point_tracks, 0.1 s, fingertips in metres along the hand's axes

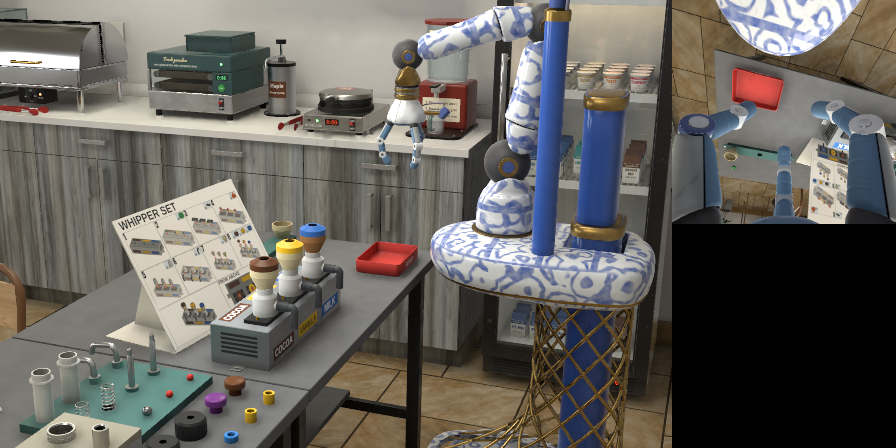R 169 -157 2326, 0 95 30, -61 24 -76, 70, tips 0 -43 146, 37 22 147, -37 22 147. Base. Camera 818, 0 -96 -28
0: (405.7, 109.2, 2.290)
1: (414.9, 154.8, 2.360)
2: (394.4, 161.8, 2.291)
3 thumb: (0.000, -0.043, 0.146)
4 index: (0.037, 0.022, 0.147)
5 middle: (-0.037, 0.022, 0.147)
base: (0.000, 0.000, 0.000)

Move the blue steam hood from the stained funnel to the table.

0: (390.6, 115.5, 2.254)
1: (400.8, 162.1, 2.321)
2: (378.1, 168.6, 2.254)
3 thumb: (0.000, -0.044, 0.146)
4 index: (0.037, 0.021, 0.147)
